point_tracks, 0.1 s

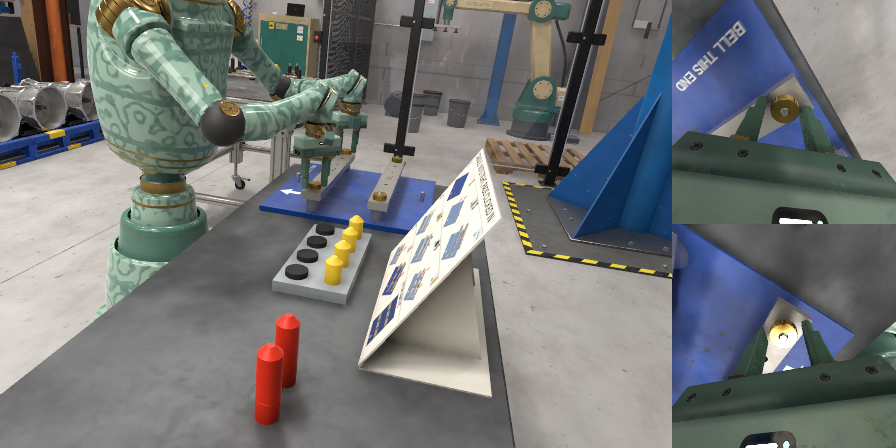R -55 -107 1269, -9 93 37, -85 12 -51, 45. L 35 -248 1643, -9 93 37, 87 -11 48, 45. Base. Camera 464, 9 -92 -37
0: (317.1, 134.8, 1.225)
1: (324.6, 180.3, 1.285)
2: (302.5, 182.3, 1.252)
10: (349.1, 111.7, 1.599)
11: (353.8, 147.9, 1.659)
12: (337.0, 148.5, 1.628)
base: (0.000, 0.000, 0.000)

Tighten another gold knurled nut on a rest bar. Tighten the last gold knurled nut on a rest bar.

0: (317.2, 134.8, 1.225)
1: (324.5, 180.2, 1.286)
2: (302.7, 182.4, 1.252)
10: (349.2, 111.7, 1.600)
11: (353.7, 147.8, 1.660)
12: (337.1, 148.5, 1.628)
